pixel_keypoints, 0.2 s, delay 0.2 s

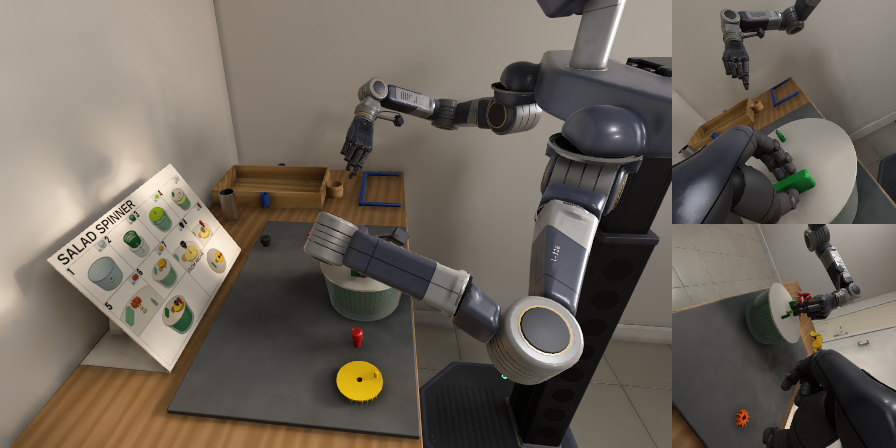R 42 -152 1100, -42 82 38, 9 46 -88, 30, tips 15 15 125, 15 78 126, 6 43 74, -10 40 66, -22 38 59. L 57 88 809, 21 70 68, -7 70 -71, 15, tips 15 -32 124, 24 -61 125, 6 -61 126, -10 -43 56, -22 -42 50. Base. Camera 637, -2 -86 -51

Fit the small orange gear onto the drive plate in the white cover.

R514393520494445511501456509t500499500i500501500m500500499r500500500l500500500 L516485431526564433524537446t500506500i500494500m500493499r500502505l500502505 B500500500
